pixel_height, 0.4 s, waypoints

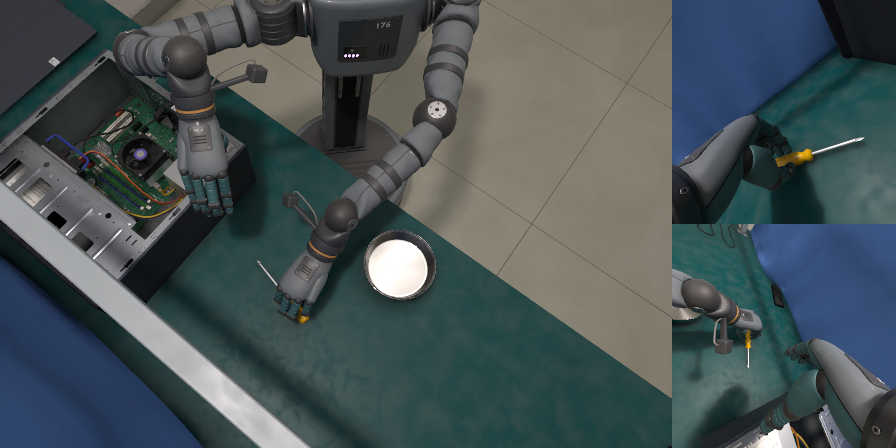R -178 796 384, 0 100 0, 13 0 -99, 96, tips 15 -12 123, 21 106 124, 4 106 125, -13 107 122, -28 104 102. L -68 1002 221, -14 97 -20, 56 24 79, 14, tips 15 -32 124, 21 -59 124, 4 -63 125, -13 -71 122, -28 -59 109. Camera 1034, 2 93 35, 100 -2 0

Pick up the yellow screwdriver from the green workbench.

R223178238500500500500 L291290058500500500498t501498500i500501500m500501500r500506500l500497500
